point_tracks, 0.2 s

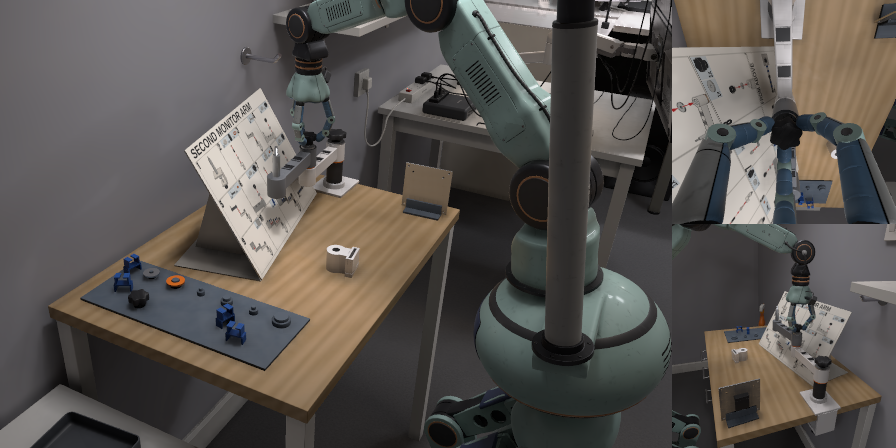R -65 -201 1505, -4 87 49, 58 42 -70, 29, tips 0 -21 146, 22 12 146, -19 12 146. Base. Camera 1529, 5 -88 -48
0: (307.3, 83.6, 1.446)
1: (300.5, 131.3, 1.522)
2: (312.4, 138.4, 1.488)
3: (0.000, -0.021, 0.146)
4: (0.022, 0.012, 0.146)
5: (-0.019, 0.012, 0.146)
base: (0.000, 0.000, 0.000)

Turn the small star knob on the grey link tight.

0: (307.3, 83.6, 1.446)
1: (302.5, 132.3, 1.517)
2: (310.4, 137.3, 1.492)
3: (0.000, -0.002, 0.137)
4: (-0.002, -0.002, 0.133)
5: (0.004, -0.003, 0.132)
